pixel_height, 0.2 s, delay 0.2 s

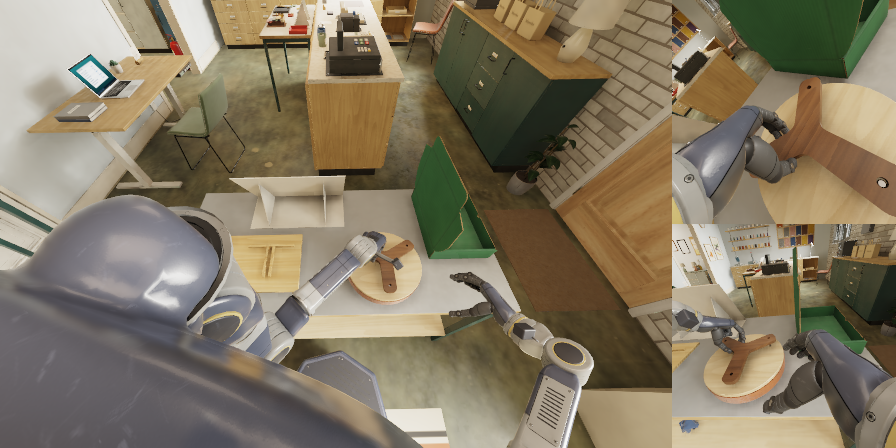R 330 636 202, -64 71 29, 27 -14 95, 88, tips 15 -4 125, 21 98 125, 4 99 125, -12 99 122, -28 98 106. L 138 728 381, 6 100 2, -48 4 -88, 38, tips 15 -23 124, 23 -76 125, 6 -76 125, -10 -43 56, -20 -38 55. Base. Head 32 54. Camera 827, -1 82 58, 100 1 0

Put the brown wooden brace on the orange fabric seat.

R454294191500500500499t500500500i500500500m500500500r500500500l500502499 L375254090500500500485t503466487i498519496m500518494r500500500l501499500 B500500500 E500500
